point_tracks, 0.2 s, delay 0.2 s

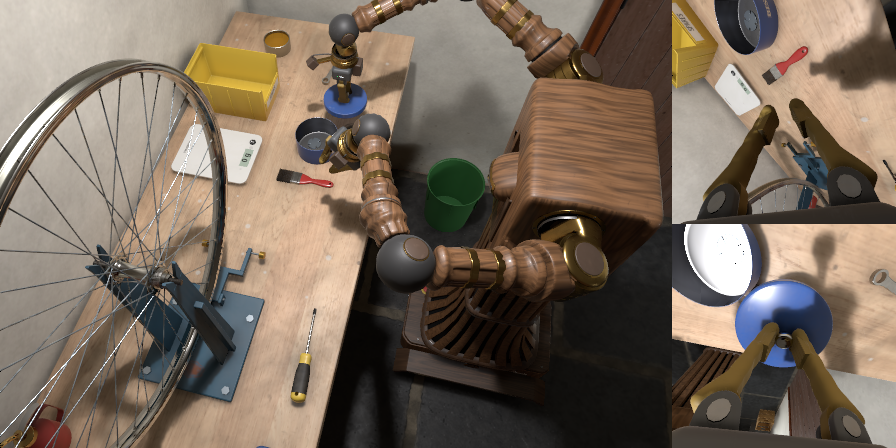R 25 -354 1347, 3 49 87, 24 -85 47, 15. L -13 -143 1152, -39 17 91, 71 68 18, 16. Camera 1998, -3 -49 -87
0: (343.5, 58.6, 1.243)
1: (342.7, 97.6, 1.339)
2: (345.6, 88.1, 1.356)
10: (351.2, 145.5, 1.043)
11: (335.0, 166.8, 1.155)
12: (324.0, 156.0, 1.148)

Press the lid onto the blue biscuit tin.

0: (318.4, 82.0, 1.210)
1: (320.0, 118.1, 1.310)
2: (321.8, 112.5, 1.320)
10: (351.0, 145.2, 1.043)
11: (335.0, 166.7, 1.155)
12: (323.9, 155.9, 1.148)
